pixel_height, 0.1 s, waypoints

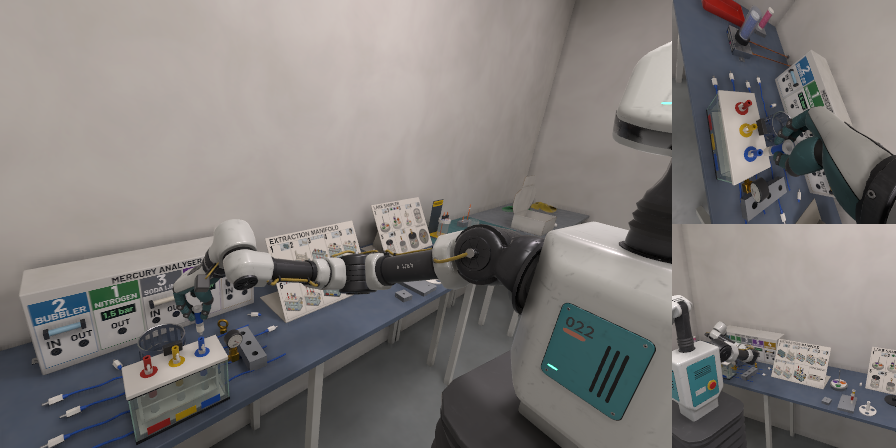R -280 441 594, 4 99 17, -99 2 13, 9, tips 15 35 124, 24 58 126, 7 60 125, -10 43 56, -22 41 51. Base. Camera 685, 2 33 95, 100 -7 0

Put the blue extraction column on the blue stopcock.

R198314239499500502491t500507498i499496499m500497499r501499501l501499501 B500500500
